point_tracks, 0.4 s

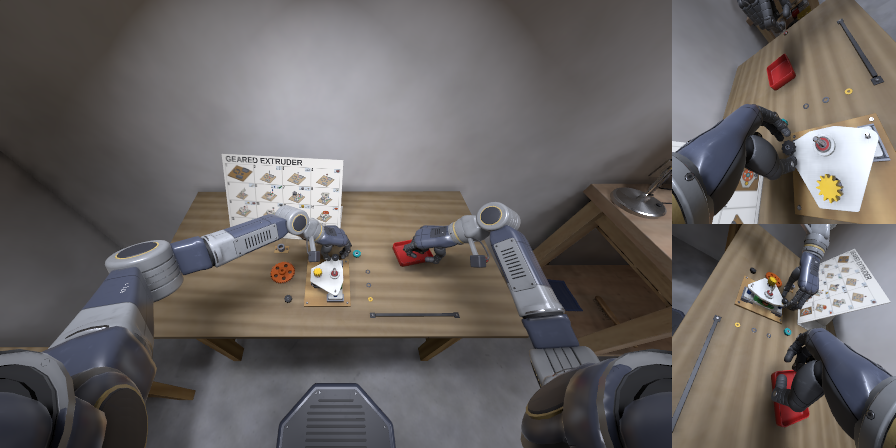R 250 104 702, -1 64 77, -94 -26 21, 11, tips 17 28 106, 17 66 108, 7 44 74, -10 40 66, -22 39 60. L -1 104 772, 0 64 77, -94 26 -22, 32, tips 15 -23 124, 23 -71 125, 7 -70 125, -10 -40 66, -21 -39 59. Base. Head 0 50. Camera 733, 0 -64 -77
0: (431.8, 233.6, 0.610)
1: (424.3, 259.5, 0.698)
2: (413.5, 256.5, 0.705)
3: (0.017, 0.028, 0.106)
4: (0.017, 0.066, 0.108)
5: (0.007, 0.044, 0.074)
6: (-0.010, 0.040, 0.066)
7: (-0.022, 0.039, 0.060)
10: (334.7, 232.4, 0.680)
11: (327.1, 257.2, 0.766)
12: (342.1, 252.6, 0.778)
13: (0.015, -0.023, 0.124)
14: (0.023, -0.071, 0.125)
15: (0.007, -0.070, 0.125)
16: (-0.010, -0.040, 0.066)
17: (-0.021, -0.039, 0.059)
base: (0.000, 0.000, 0.000)
head: (0.000, 0.873)

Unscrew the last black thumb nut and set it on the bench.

0: (431.8, 233.6, 0.610)
1: (424.2, 259.5, 0.698)
2: (413.5, 256.5, 0.705)
3: (0.017, 0.028, 0.107)
4: (0.017, 0.066, 0.107)
7: (-0.021, 0.039, 0.060)
10: (334.9, 233.1, 0.680)
11: (327.2, 253.4, 0.777)
12: (342.4, 257.4, 0.768)
13: (0.015, -0.024, 0.124)
14: (0.023, -0.070, 0.125)
